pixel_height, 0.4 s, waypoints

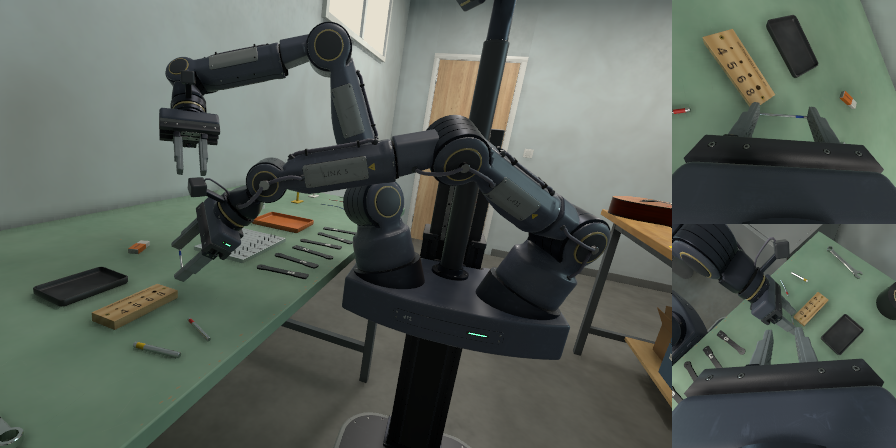R -268 113 715, 27 75 -60, -90 -2 -43, 31. L -255 268 631, -68 73 4, -40 -42 81, 69. Camera 331, 3 26 96, 99 -11 0

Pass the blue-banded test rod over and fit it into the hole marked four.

R185181192500500500500 L178251081532505513490
